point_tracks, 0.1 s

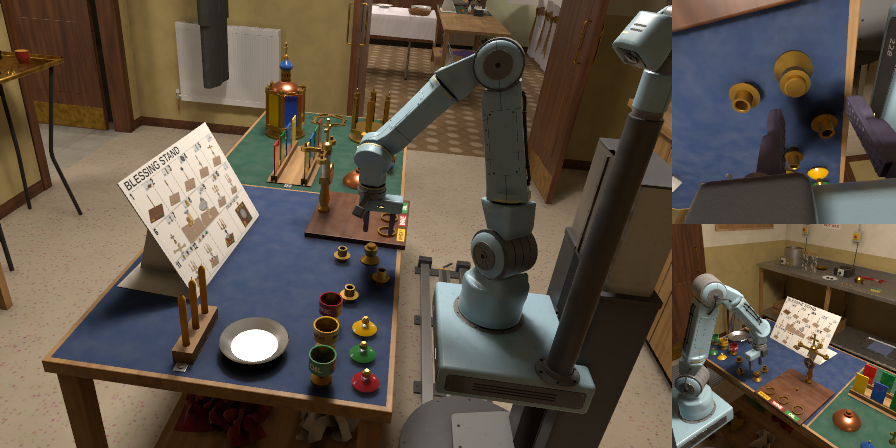R 80 7 1311, -5 87 48, 99 12 -10, 50. Base. Camera 731, 6 -88 -48
0: (371.6, 181.7, 1.253)
1: (353.5, 224.1, 1.315)
2: (381.4, 227.4, 1.307)
base: (0.000, 0.000, 0.000)

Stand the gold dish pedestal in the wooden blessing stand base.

0: (367.1, 189.5, 1.263)
1: (349.3, 231.1, 1.325)
2: (376.9, 234.4, 1.318)
